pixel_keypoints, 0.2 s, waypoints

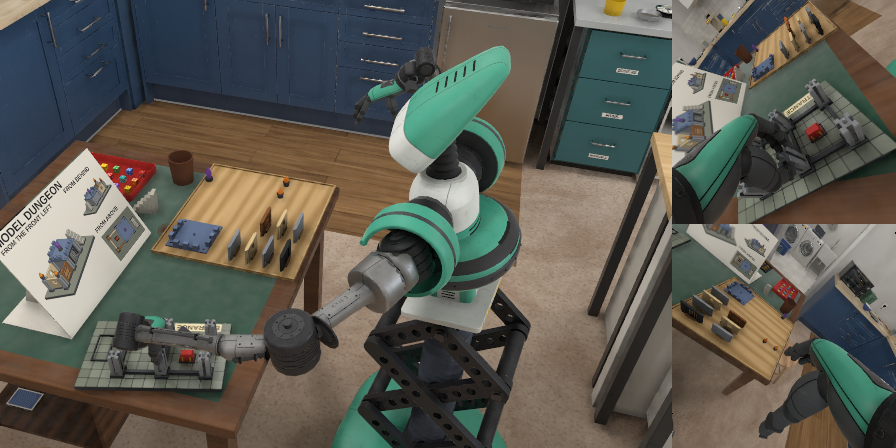R 118 -282 1864, -5 78 63, -97 -18 15, 96, tips 15 -12 123, 21 106 124, 4 106 125, -13 107 122, -28 104 102. L -397 292 1491, -5 77 63, 2 64 -77, 19, tips 15 -31 124, 24 -64 125, 6 -64 125, -10 -43 56, -22 -42 51. Base. Camera 1255, 4 -78 -62

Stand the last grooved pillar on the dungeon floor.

R545291500t500500500i500500500 L316641502323701506324688498t502486495i498507498m500509497r500500500l500500500 B500500500
